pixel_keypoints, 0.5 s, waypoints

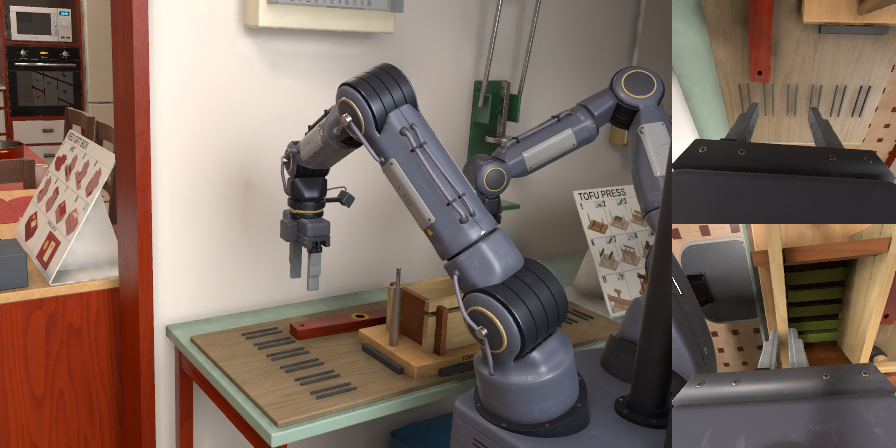R 258 128 1375, -5 97 25, -53 -24 81, 11. L -60 100 1376, -4 97 25, 47 24 -85, 64. Base. Camera 1402, 5 -97 -25

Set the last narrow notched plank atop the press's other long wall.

R642518502639612505632607499 L469486500 B500500500
